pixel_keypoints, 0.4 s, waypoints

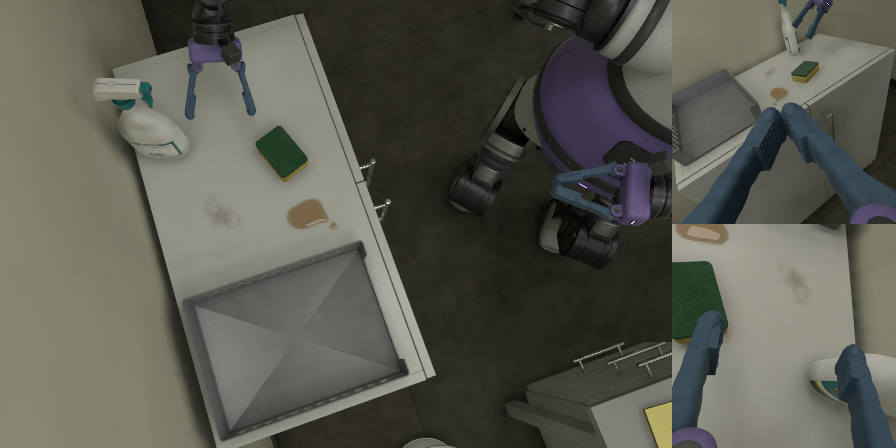R -209 -208 985, -2 87 50, -97 11 -22, 93. L 347 -58 843, -96 -13 24, 18 -96 22, 0. Camera 1046, 0 -22 -98

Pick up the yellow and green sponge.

R391252494438330515377359515 L807456500
